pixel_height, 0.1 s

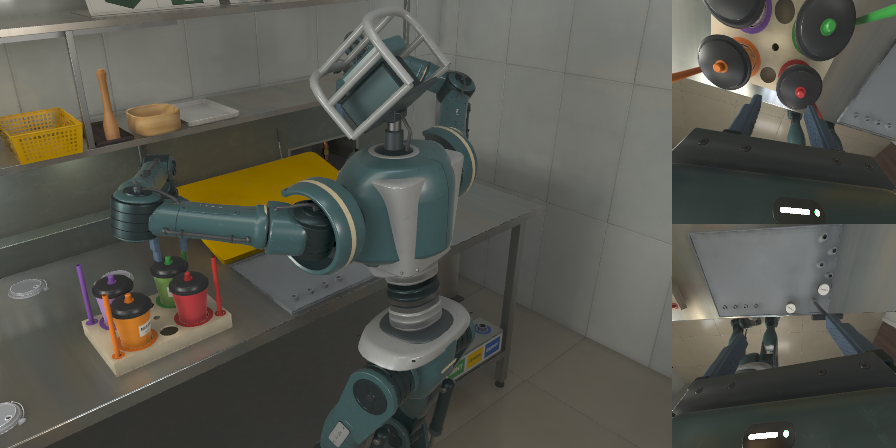R 45 467 1662, 0 100 0, 65 0 76, 110. L -404 662 1262, -1 100 1, 71 0 70, 60. Base. Camera 902, -1 43 90, 100 2 0

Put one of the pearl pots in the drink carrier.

R355119434500500500500 L170250240500500500500 B503473455
